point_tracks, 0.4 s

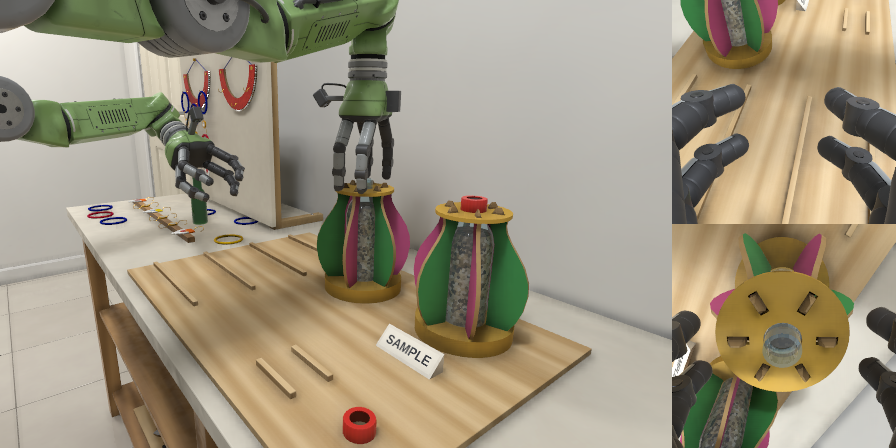R 46 -77 703, -1 96 28, 40 -25 88, 104, tips 19 -60 147, 18 60 146, -18 60 146, -18 -60 147. L -217 -73 815, 66 63 -41, -65 20 -73, 49, tips 18 33 146, 18 -32 146, -18 -32 146, -18 32 146. Base. Camera 1066, 1 -96 -27
0: (365.7, 99.0, 0.669)
1: (349.2, 182.2, 0.648)
2: (375.7, 170.3, 0.757)
3: (0.019, -0.060, 0.147)
4: (0.018, 0.060, 0.146)
5: (-0.018, 0.060, 0.146)
6: (-0.018, -0.060, 0.147)
10: (186.9, 148.4, 0.864)
11: (203.7, 186.8, 0.790)
12: (234.7, 181.9, 0.840)
13: (0.018, 0.033, 0.146)
14: (0.018, -0.032, 0.146)
15: (-0.018, -0.032, 0.146)
16: (-0.018, 0.032, 0.146)
base: (0.000, 0.000, 0.000)

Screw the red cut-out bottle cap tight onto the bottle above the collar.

0: (365.7, 84.3, 0.664)
1: (349.1, 167.7, 0.642)
2: (375.8, 157.9, 0.752)
4: (0.018, 0.061, 0.147)
5: (-0.018, 0.061, 0.147)
10: (187.0, 148.4, 0.864)
11: (203.7, 186.8, 0.789)
12: (234.9, 181.9, 0.840)
14: (0.018, -0.033, 0.147)
